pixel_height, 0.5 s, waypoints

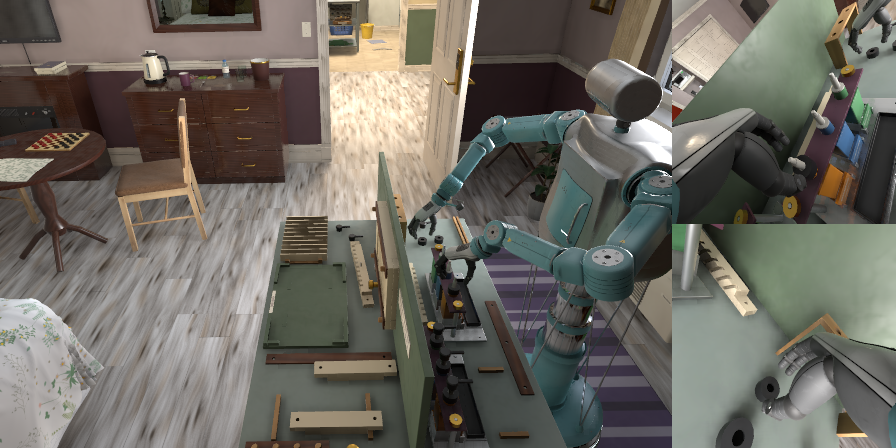R 326 1016 1513, 0 100 0, -97 0 -26, 50, tips 15 14 125, 22 80 125, 4 79 126. L 338 870 1066, 0 100 1, 87 0 -49, 50, tips 15 -14 124, 21 -79 126, 4 -79 125. Base. Camera 1050, -1 54 84, 100 2 0

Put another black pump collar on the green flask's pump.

R421240003500500500499t500500500i500500500 L454276180500500500501t500500500i500500500m500500500 B500500500
